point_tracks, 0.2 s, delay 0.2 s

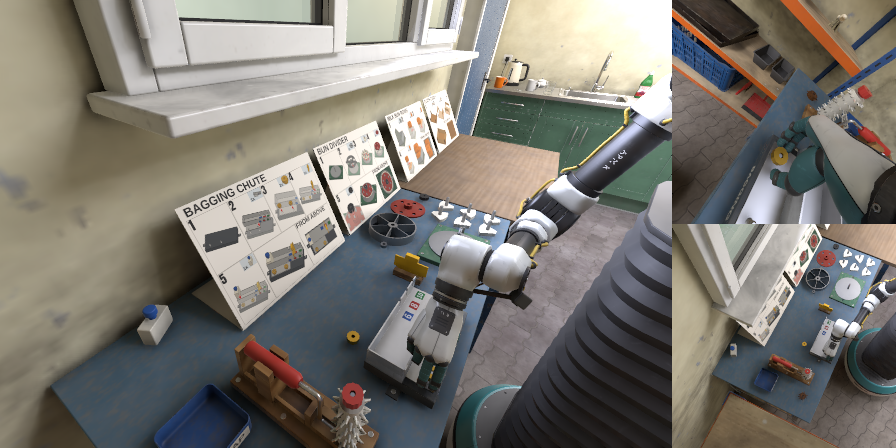R 181 275 572, -4 82 57, -52 47 -71, 34, tips 15 23 124, 24 73 125, 6 72 125, -9 41 59, -22 41 52. Base. Camera 586, 4 -83 -55
0: (446.7, 329.0, 0.504)
1: (435.1, 357.7, 0.591)
2: (426.6, 380.9, 0.552)
3: (0.015, 0.023, 0.124)
4: (0.024, 0.073, 0.125)
5: (0.006, 0.072, 0.125)
6: (-0.009, 0.041, 0.059)
7: (-0.022, 0.041, 0.052)
base: (0.000, 0.000, 0.000)

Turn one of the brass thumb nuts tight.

0: (446.9, 328.6, 0.504)
1: (423.4, 356.1, 0.593)
2: (439.6, 383.4, 0.549)
3: (0.015, 0.021, 0.124)
4: (0.023, 0.072, 0.125)
6: (-0.010, 0.040, 0.065)
7: (-0.021, 0.039, 0.059)
